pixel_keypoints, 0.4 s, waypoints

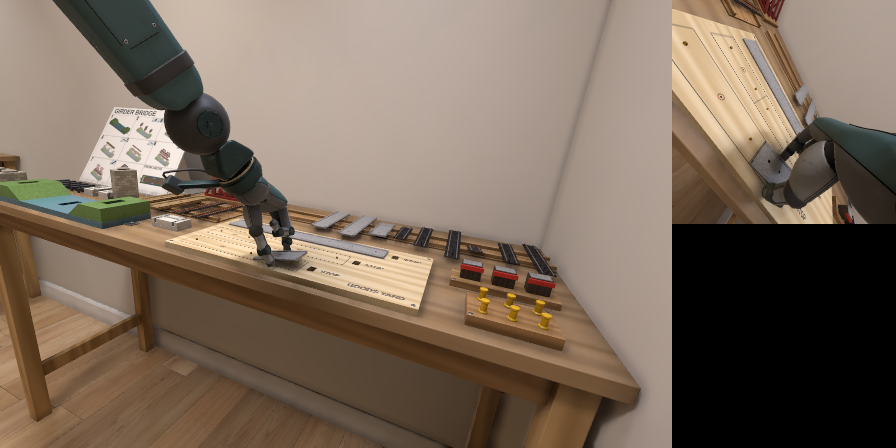R -99 48 527, 23 96 16, 37 -23 90, 24, tips 15 19 125, 15 72 125, 6 44 68. Base. Camera 226, 8 -96 -27

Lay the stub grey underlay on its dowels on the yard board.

R424439500434549493450533508t500494500i500507500m500500502 B500500500
